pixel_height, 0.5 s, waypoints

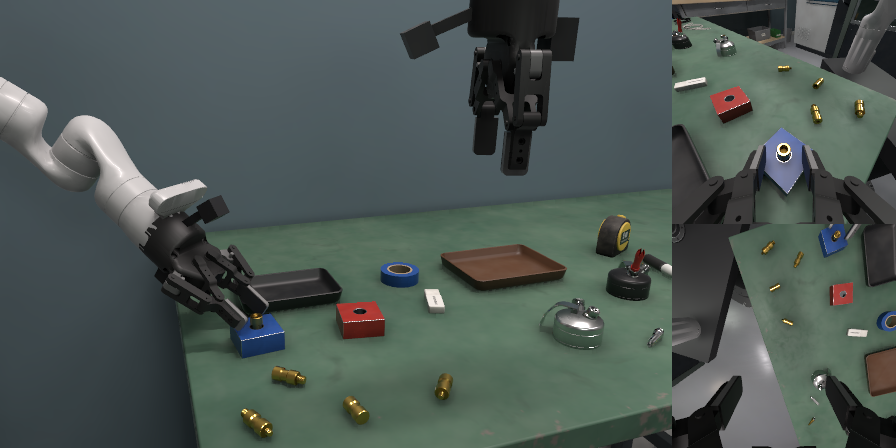R 153 96 535, -1 100 1, -4 -1 100, 85. L -119 318 665, 74 56 -37, -44 -1 -90, 40. Camera 367, 0 30 95, 100 0 0

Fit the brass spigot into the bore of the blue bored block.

L225263102500500501545
